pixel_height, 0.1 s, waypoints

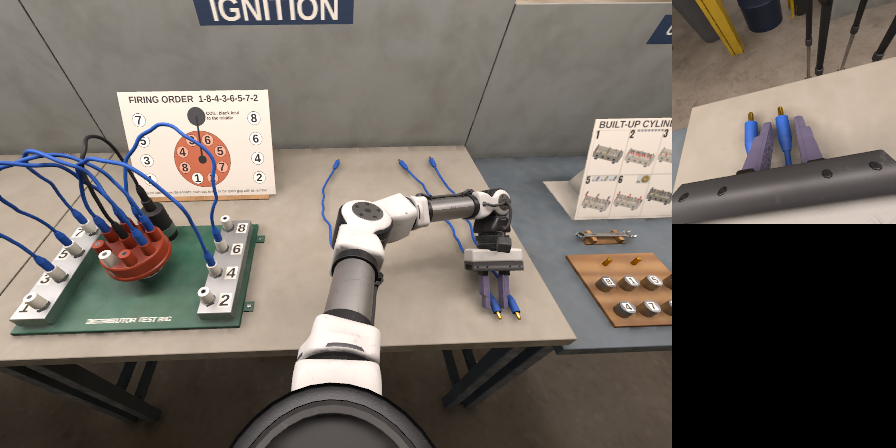R 357 619 335, 2 64 -76, -100 0 -2, 28. Base. Head -2 47. Camera 635, 0 73 68, 100 0 0

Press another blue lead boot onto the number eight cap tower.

R494302016501501501472 B500500500 E496499
